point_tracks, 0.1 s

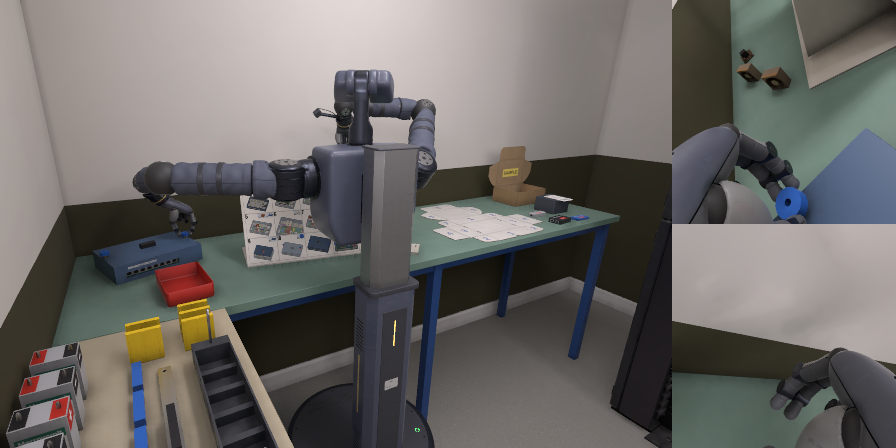R 20 -277 1570, -1 95 31, 8 -31 95, 30, tips 15 24 124, 24 69 125, 6 69 125, -10 40 66, -21 39 60. L -554 31 1409, -1 95 31, -81 17 -56, 18, tips 15 -30 124, 23 -64 125, 6 -62 124, -10 -42 57, -22 -42 51. Base. Camera 547, 1 -95 -31
0: (340.3, 124.4, 1.533)
1: (339.6, 155.6, 1.547)
2: (340.4, 153.9, 1.594)
3: (0.015, 0.024, 0.124)
4: (0.024, 0.069, 0.125)
5: (0.006, 0.069, 0.125)
6: (-0.010, 0.040, 0.066)
7: (-0.021, 0.039, 0.060)
10: (179.5, 199.5, 1.373)
11: (177.9, 232.4, 1.399)
12: (188.5, 230.5, 1.420)
13: (0.015, -0.030, 0.124)
14: (0.023, -0.064, 0.125)
15: (0.006, -0.062, 0.124)
16: (-0.010, -0.042, 0.057)
17: (-0.022, -0.042, 0.051)
base: (0.000, 0.000, 0.000)

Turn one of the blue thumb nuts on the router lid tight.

0: (340.6, 124.3, 1.533)
1: (339.8, 155.6, 1.547)
2: (340.6, 153.9, 1.594)
3: (0.014, 0.025, 0.124)
6: (-0.010, 0.040, 0.065)
10: (179.9, 199.3, 1.372)
11: (180.4, 231.4, 1.407)
12: (186.8, 231.2, 1.410)
13: (0.018, -0.050, 0.118)
14: (0.022, -0.052, 0.121)
15: (0.006, -0.055, 0.122)
16: (-0.010, -0.043, 0.056)
17: (-0.021, -0.041, 0.051)
